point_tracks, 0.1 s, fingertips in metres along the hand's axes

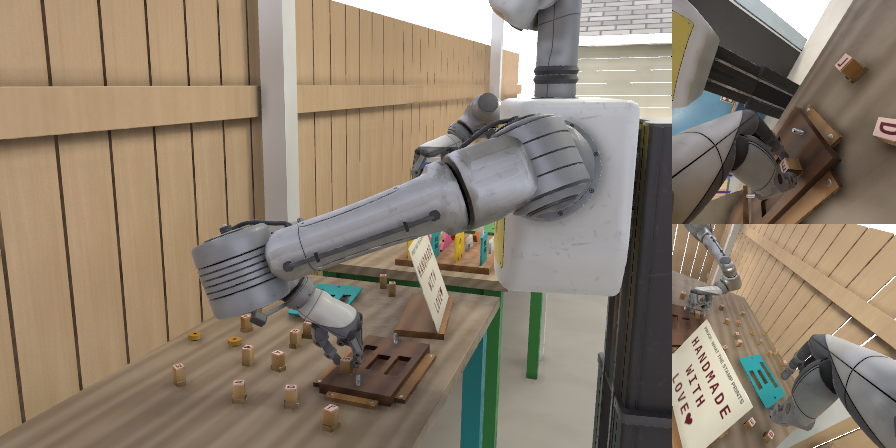R 229 -90 1615, -19 97 15, -94 -14 -31, 25, tips 14 22 134, 17 79 135, 7 47 80, -11 44 72. L 19 254 1197, 22 80 55, -91 -3 41, 9, tips 16 -32 134, 17 -67 136, 7 -49 67, -11 -47 60. Base. Camera 543, -1 -98 -21
0: (436.2, 139.9, 1.597)
1: (433.9, 188.4, 1.622)
2: (418.0, 185.7, 1.608)
3 thumb: (0.014, 0.022, 0.134)
4 index: (0.017, 0.079, 0.135)
5 middle: (0.007, 0.047, 0.080)
6 ring: (-0.011, 0.044, 0.072)
10: (331.2, 312.4, 1.131)
11: (338.2, 358.3, 1.203)
12: (352.7, 360.2, 1.191)
13 thumb: (0.016, -0.032, 0.134)
14 index: (0.017, -0.067, 0.136)
15 middle: (0.007, -0.049, 0.067)
16 ring: (-0.011, -0.047, 0.060)
base: (0.000, 0.000, 0.000)

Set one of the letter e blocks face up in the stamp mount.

0: (436.3, 139.9, 1.597)
1: (433.9, 188.4, 1.622)
2: (418.1, 185.7, 1.608)
5 middle: (0.007, 0.048, 0.080)
6 ring: (-0.011, 0.044, 0.071)
10: (331.3, 309.9, 1.130)
11: (337.8, 355.9, 1.202)
12: (353.3, 357.8, 1.190)
13 thumb: (0.016, -0.030, 0.134)
14 index: (0.017, -0.069, 0.136)
16 ring: (-0.011, -0.047, 0.061)
